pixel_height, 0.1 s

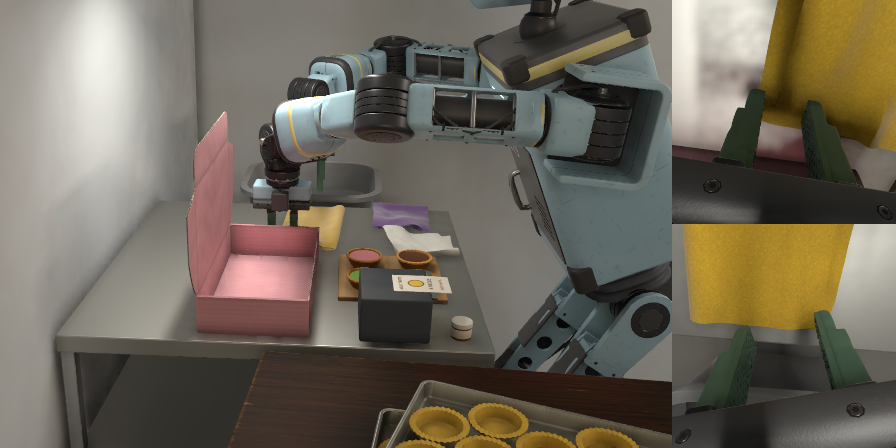R -48 521 1643, 1 100 -4, -96 0 -28, 45. L -90 567 1426, 1 100 1, 100 -1 -7, 29. Base. Camera 580, 1 35 94, 100 -3 0

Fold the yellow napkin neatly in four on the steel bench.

R306185060499494500500 L282241010500500500500 B500500500
